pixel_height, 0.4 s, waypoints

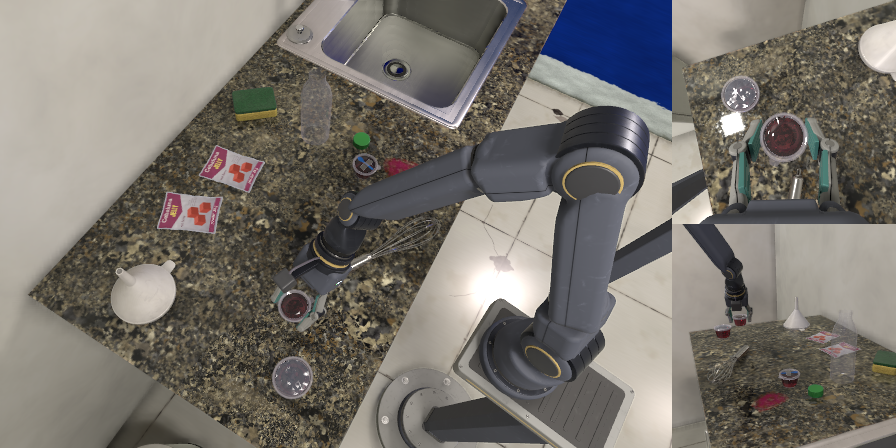R -24 727 195, -41 82 -39, -69 0 73, 54. Camera 821, 6 90 44, 100 -7 0

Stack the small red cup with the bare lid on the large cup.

R291330094500487500499
